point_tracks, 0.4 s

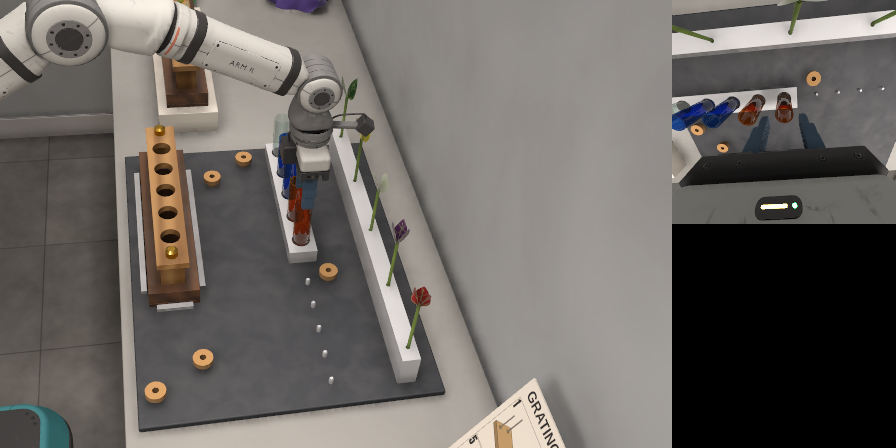R -53 -55 1465, -10 70 70, 20 71 -68, 42. Base. Camera 1154, 9 -70 -70
0: (309.4, 135.8, 1.381)
1: (300.7, 178.5, 1.486)
2: (307.2, 203.4, 1.444)
base: (0.000, 0.000, 0.000)

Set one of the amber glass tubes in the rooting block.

0: (309.0, 137.0, 1.383)
1: (300.7, 179.4, 1.488)
2: (307.2, 204.4, 1.446)
